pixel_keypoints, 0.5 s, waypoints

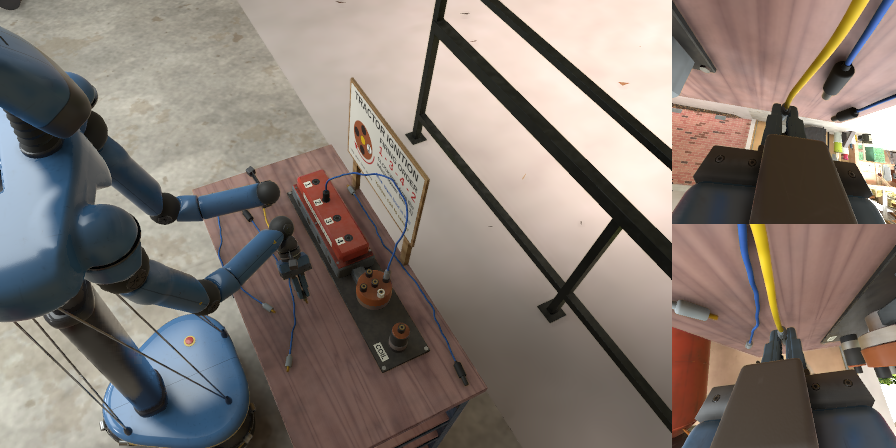R -104 217 1644, 27 92 29, 90 -35 27, 11. L -277 -101 1873, -28 -1 96, -90 35 -26, 11. Base. Camera 2319, 1 -59 -81

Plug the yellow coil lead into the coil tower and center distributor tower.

R480565438489611463496609455 L435441454433465456438460455 B500500500
